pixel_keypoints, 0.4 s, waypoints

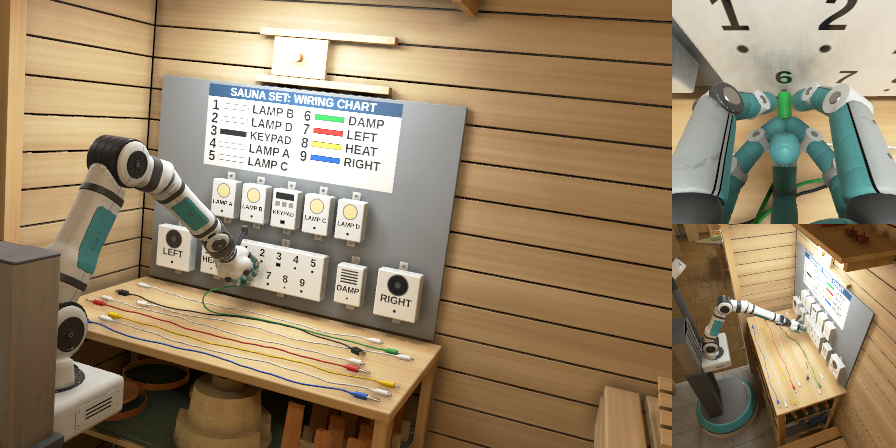R -262 159 1937, 21 52 83, 28 78 -56, 20, tips 0 -24 147, 24 -8 147, 3 8 145, 13 -17 93, -7 1 145. Base. Camera 609, 11 -98 -17

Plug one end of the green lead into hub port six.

R397549506409571505412584507t500499501i500500500m493489493r500500500l512502493 B500500500
